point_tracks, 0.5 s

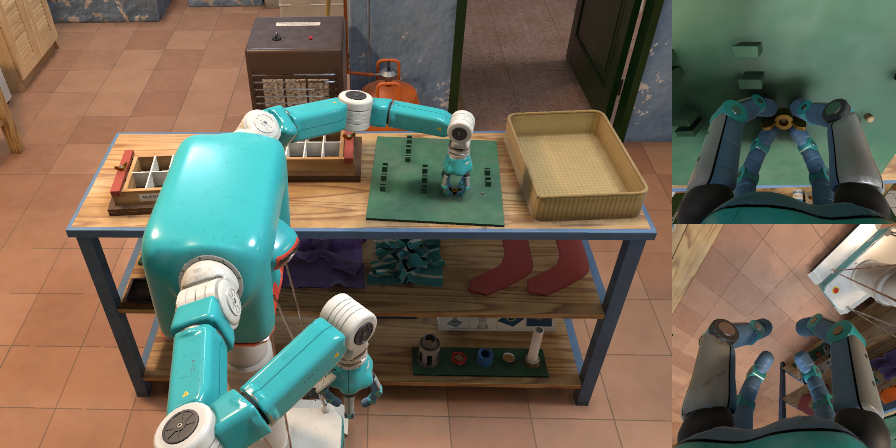R 26 314 1206, 4 76 65, 5 -65 75, 34, tips 0 -24 123, 24 0 123, 0 24 123, -24 0 123. L 341 -98 1956, 3 76 65, 79 -42 45, 21, tips 0 18 123, 18 0 123, 0 -17 123, -17 0 123. Base. Camera 1240, -4 -76 -65
0: (348.3, 357.8, 1.128)
1: (349.3, 413.4, 1.186)
2: (350.4, 387.3, 1.227)
3: (0.000, -0.024, 0.123)
4: (0.024, 0.000, 0.123)
5: (0.000, 0.024, 0.123)
6: (-0.024, 0.000, 0.123)
10: (457.2, 154.5, 1.878)
11: (458.8, 185.9, 1.966)
12: (448.5, 191.7, 1.947)
13: (0.000, 0.018, 0.123)
14: (0.018, 0.000, 0.123)
15: (0.000, -0.017, 0.123)
16: (-0.017, 0.000, 0.123)
base: (0.000, 0.000, 0.000)

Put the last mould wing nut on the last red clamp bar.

0: (348.4, 357.6, 1.128)
1: (349.4, 413.3, 1.186)
2: (350.6, 387.1, 1.227)
6: (-0.025, 0.000, 0.123)
10: (457.3, 155.3, 1.880)
11: (457.6, 187.3, 1.966)
12: (449.6, 191.7, 1.952)
13: (0.000, 0.013, 0.123)
14: (0.014, 0.000, 0.123)
15: (0.000, -0.013, 0.123)
16: (-0.013, 0.000, 0.123)
